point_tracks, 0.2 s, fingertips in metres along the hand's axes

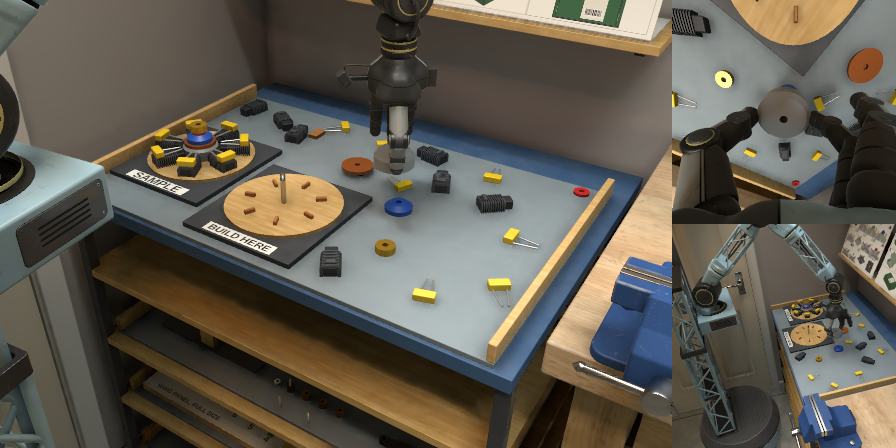R 105 -133 1276, 1 84 55, 0 -55 84, 65, tips 0 -46 176, 30 94 176, 0 42 178, -30 96 176. Camera 718, 0 -84 -54
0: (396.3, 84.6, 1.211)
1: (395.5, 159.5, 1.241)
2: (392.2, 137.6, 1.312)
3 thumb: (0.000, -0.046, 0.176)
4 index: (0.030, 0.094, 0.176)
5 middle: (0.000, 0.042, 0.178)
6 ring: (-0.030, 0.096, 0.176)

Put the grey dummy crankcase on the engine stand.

0: (363.1, 84.2, 1.212)
1: (362.9, 157.0, 1.248)
2: (361.0, 139.3, 1.306)
3 thumb: (0.000, -0.030, 0.173)
4 index: (0.030, 0.095, 0.176)
5 middle: (0.000, 0.019, 0.173)
6 ring: (-0.030, 0.095, 0.176)
